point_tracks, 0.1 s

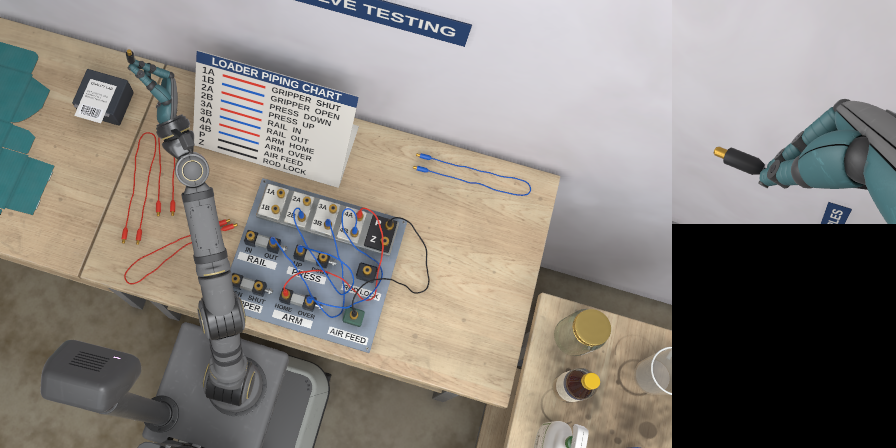R -369 -287 1405, -70 -45 -56, 30 -89 34, 0, tips 15 36 106, 13 48 107, 5 38 53. Base. Camera 1957, 2 -29 -96
0: (186.5, 102.3, 1.472)
1: (131.7, 71.3, 1.402)
2: (136.0, 62.4, 1.409)
3: (0.015, 0.036, 0.106)
4: (0.013, 0.048, 0.107)
5: (0.005, 0.038, 0.053)
base: (0.000, 0.000, 0.000)

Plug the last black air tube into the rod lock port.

0: (182.5, 101.5, 1.440)
1: (127.7, 71.9, 1.362)
2: (131.8, 62.4, 1.367)
3: (0.014, 0.051, 0.101)
4: (0.016, 0.032, 0.101)
5: (0.005, 0.037, 0.053)
